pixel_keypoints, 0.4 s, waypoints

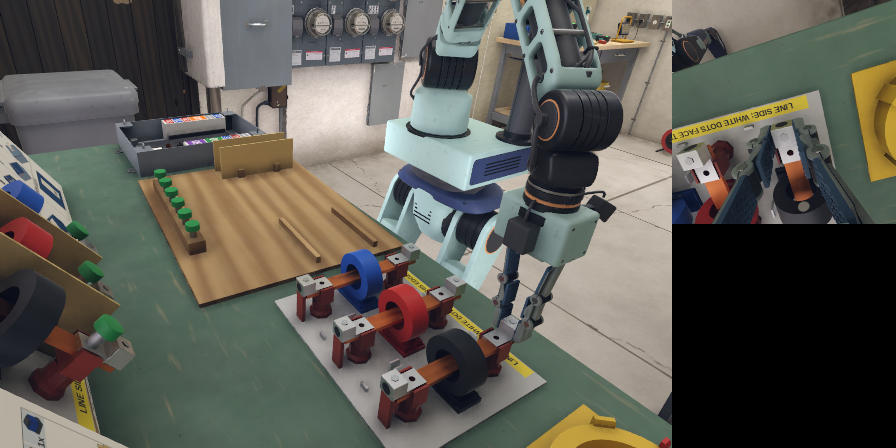R 247 132 632, -5 87 48, 52 44 -73, 24. Base. Camera 491, 5 -87 -48

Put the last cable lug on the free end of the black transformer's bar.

R698532501659624509693661492 B500500500
